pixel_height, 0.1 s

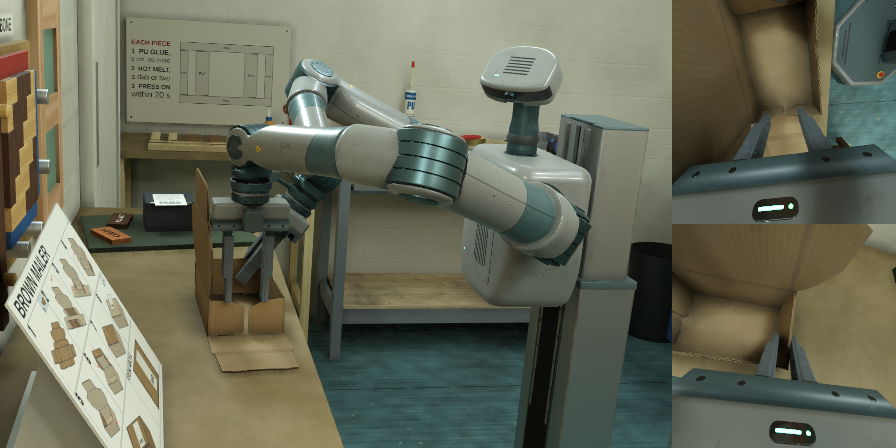R -155 505 1532, -57 82 -12, -27 -5 96, 19. L -127 474 1332, -1 100 1, 97 1 25, 51. Base. Camera 551, 2 25 97, 100 -6 0

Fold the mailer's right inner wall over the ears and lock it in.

R241273044504501502491 L245300064499500499501 B500500500
